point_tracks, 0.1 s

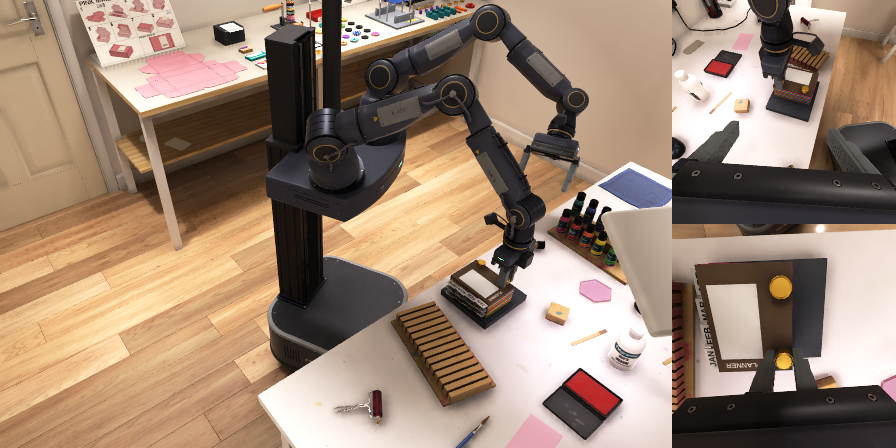R 437 142 1367, 0 77 64, 76 -42 50, 21. L 546 -114 1409, -38 93 -3, -80 -31 52, 110. Base. Camera 1826, 0 -77 -64
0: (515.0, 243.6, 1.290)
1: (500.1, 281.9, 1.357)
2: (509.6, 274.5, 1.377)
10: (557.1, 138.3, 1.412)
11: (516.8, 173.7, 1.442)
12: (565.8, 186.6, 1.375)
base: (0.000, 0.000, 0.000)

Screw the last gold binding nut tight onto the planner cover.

0: (515.0, 243.9, 1.291)
1: (501.2, 279.1, 1.366)
2: (508.6, 278.0, 1.369)
10: (557.1, 138.4, 1.413)
11: (516.8, 173.7, 1.442)
12: (565.8, 186.7, 1.375)
